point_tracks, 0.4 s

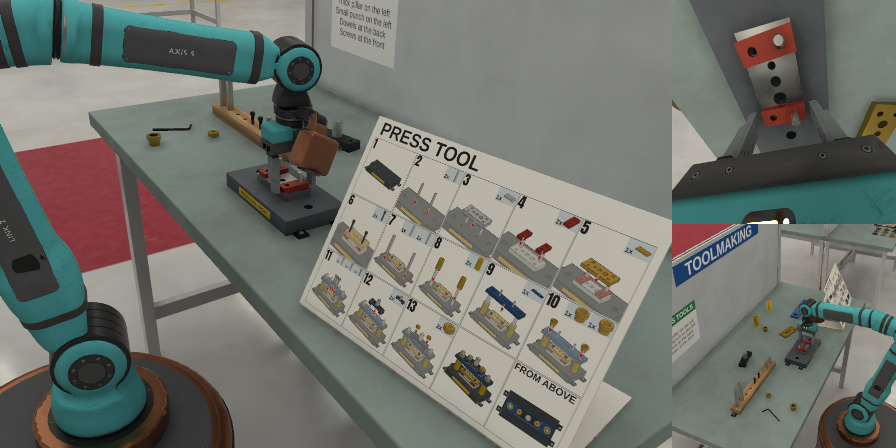R -81 -80 1165, -3 88 48, 83 -24 50, 68. Base. Camera 1418, 3 -88 -48
0: (292.2, 120.6, 1.108)
1: (272.2, 185.9, 1.144)
2: (312.1, 176.2, 1.187)
base: (0.000, 0.000, 0.000)

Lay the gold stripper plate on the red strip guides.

0: (292.0, 113.3, 1.102)
1: (271.9, 179.3, 1.137)
2: (312.1, 169.7, 1.181)
